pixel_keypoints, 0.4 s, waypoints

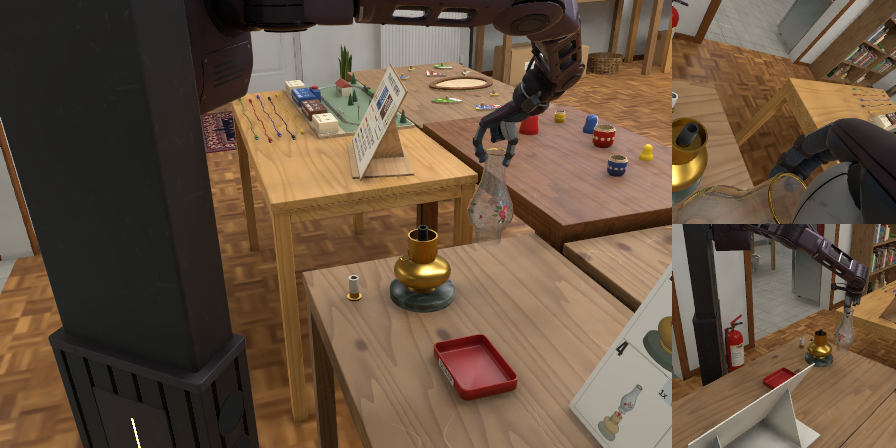R 298 -124 1126, 4 90 44, -74 -27 62, 33, tips 13 16 104, 21 60 105, 5 62 105, -8 34 48, -18 35 43. Base. Camera 684, -5 -90 -44

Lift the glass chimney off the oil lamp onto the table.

R674369531673464530665452530t502529491i497486496m500484495r499502499l500500500 B500500500
